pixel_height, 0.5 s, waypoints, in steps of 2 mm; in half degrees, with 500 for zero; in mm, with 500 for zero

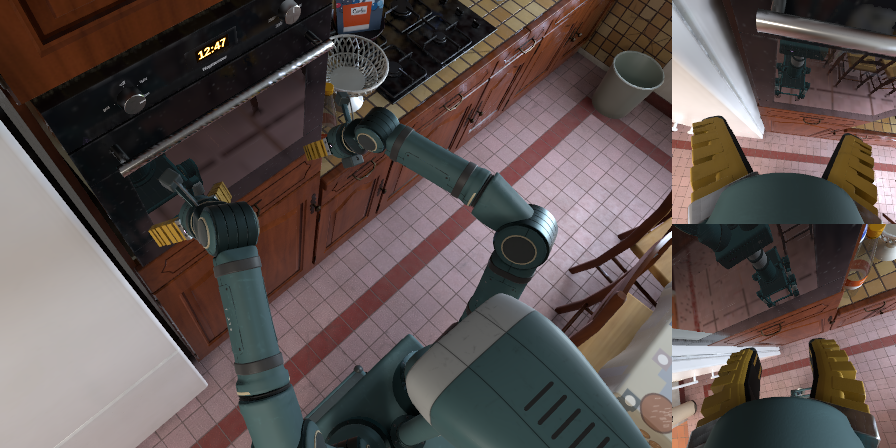R 47 938 680, -48 81 35, 80 24 55, 51. L -192 791 424, -47 72 51, 73 0 68, 87. Camera 2302, 7 89 46, 100 -8 0

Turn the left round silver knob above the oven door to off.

R328101736522507556499 L162137798550501548501
